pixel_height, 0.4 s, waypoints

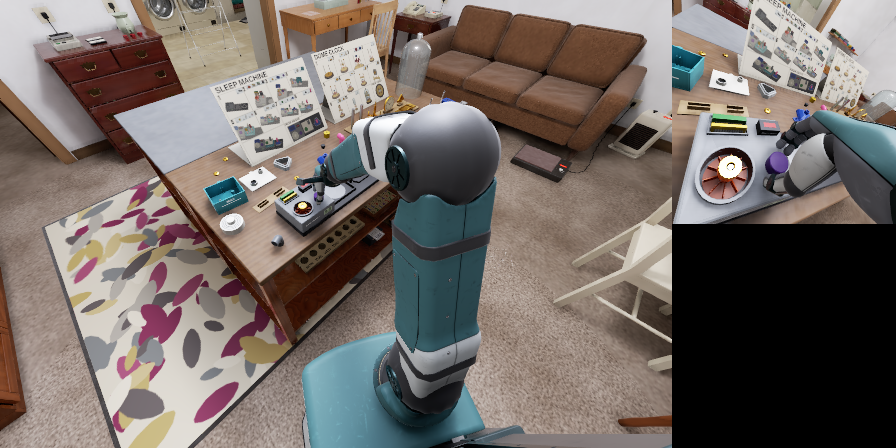R -56 564 585, -19 98 1, -9 -3 100, 41, tips 15 19 125, 24 75 126, 6 75 126. Base. Head -13 51. Camera 652, 0 77 64, 100 0 0

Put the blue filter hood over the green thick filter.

R316183132500500500499t500499500i500500500m500500500 B500500500
